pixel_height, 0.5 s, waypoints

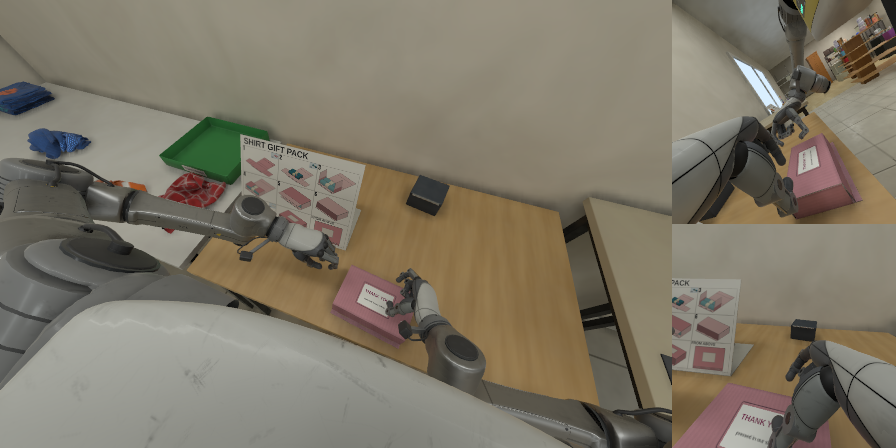R 152 600 184, -45 82 34, 49 -8 87, 34, tips 14 16 122, 17 85 124, 7 47 80, -11 43 71. L -27 557 234, 41 90 -17, -88 44 20, 9, tips 17 -33 122, 18 -69 124, 7 -47 80, -11 -43 71. Base. Head 21 56. Camera 706, 0 83 56, 100 0 0

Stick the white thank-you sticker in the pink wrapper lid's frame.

R439295123500500500496t500502500i500498500m500500500r500500499 L325266149500500500499t501500500i500500500m500499500r500500500 B500500500
